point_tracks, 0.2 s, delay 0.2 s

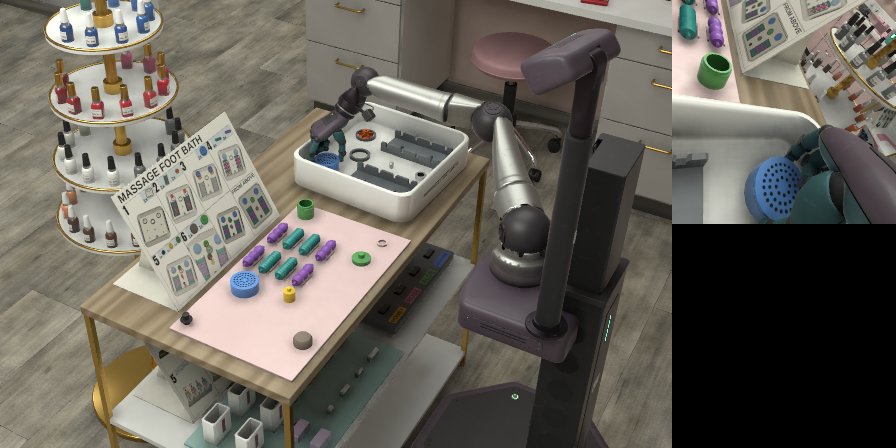R -24 -170 2595, 1 80 60, -95 20 -25, 40, tips 15 9 125, 16 85 126, 6 44 68, -10 40 60, -21 40 55. Base. Camera 1474, 0 -80 -60
0: (325.1, 120.3, 2.523)
1: (336.5, 157.0, 2.603)
2: (315.2, 161.2, 2.588)
3: (0.015, 0.009, 0.125)
4: (0.016, 0.085, 0.126)
5: (0.006, 0.044, 0.068)
6: (-0.010, 0.040, 0.060)
7: (-0.021, 0.040, 0.055)
base: (0.000, 0.000, 0.000)

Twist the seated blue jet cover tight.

0: (325.7, 120.3, 2.522)
1: (333.2, 161.7, 2.585)
2: (318.6, 156.9, 2.603)
3: (0.016, 0.026, 0.123)
4: (0.016, 0.069, 0.125)
5: (0.006, 0.044, 0.064)
6: (-0.010, 0.041, 0.057)
7: (-0.021, 0.041, 0.052)
